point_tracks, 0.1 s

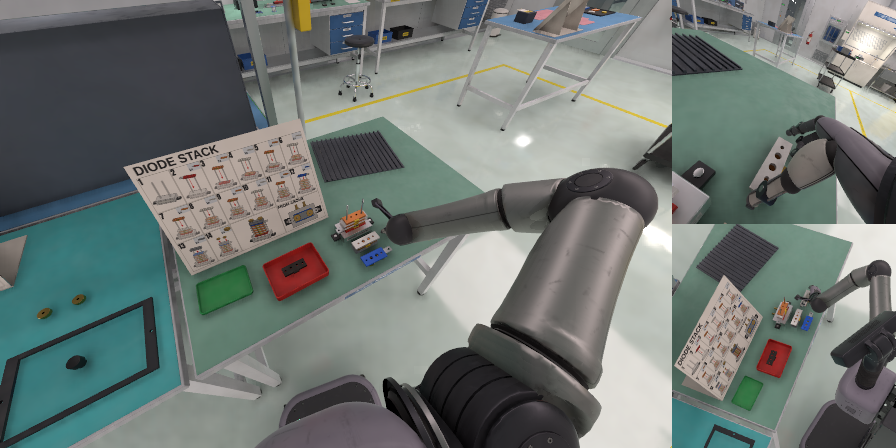R 185 2 725, -22 22 95, 87 -39 30, 60, tips 13 -10 103, 12 90 104, 6 36 62, -9 34 55. Base. Head -18 52. Camera 601, 0 -61 -79
0: (418.2, 213.5, 0.611)
1: (385.5, 228.9, 0.713)
2: (406.7, 218.6, 0.737)
3: (0.013, -0.010, 0.103)
4: (0.012, 0.090, 0.104)
5: (0.006, 0.036, 0.062)
6: (-0.009, 0.034, 0.055)
base: (0.000, 0.000, 0.000)
head: (-0.315, 0.908)

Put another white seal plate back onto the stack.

0: (417.4, 216.9, 0.622)
1: (385.2, 231.6, 0.724)
2: (406.0, 221.1, 0.748)
3: (0.013, -0.010, 0.104)
4: (0.012, 0.090, 0.103)
5: (0.006, 0.037, 0.062)
head: (-0.314, 0.905)
